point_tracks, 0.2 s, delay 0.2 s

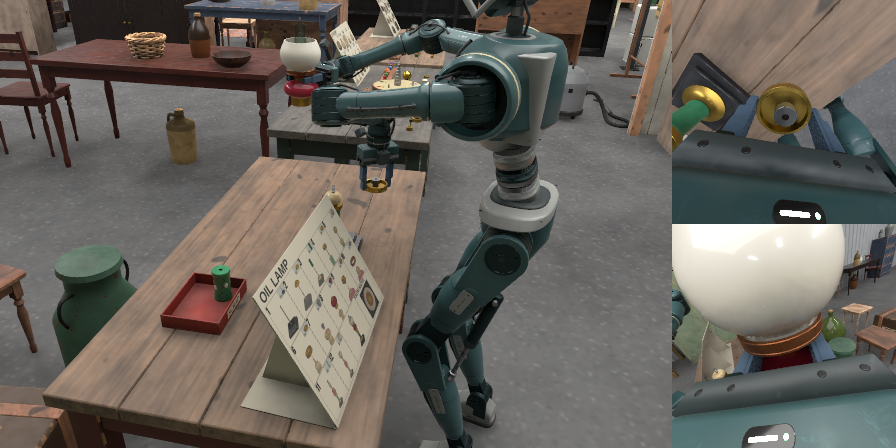R -113 -443 1664, -68 35 -64, -73 -34 59, 53. L 116 -117 1600, -2 88 48, 93 -16 34, 69. Base. Camera 805, 1 -88 -48
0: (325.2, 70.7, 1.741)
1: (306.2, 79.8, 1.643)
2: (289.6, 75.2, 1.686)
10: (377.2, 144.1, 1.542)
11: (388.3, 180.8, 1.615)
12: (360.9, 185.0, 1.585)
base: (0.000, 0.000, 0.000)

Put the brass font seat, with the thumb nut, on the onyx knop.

0: (325.3, 70.3, 1.740)
1: (305.9, 79.1, 1.642)
2: (290.0, 74.8, 1.684)
10: (368.5, 117.6, 1.469)
11: (379.7, 157.5, 1.541)
12: (352.7, 161.1, 1.512)
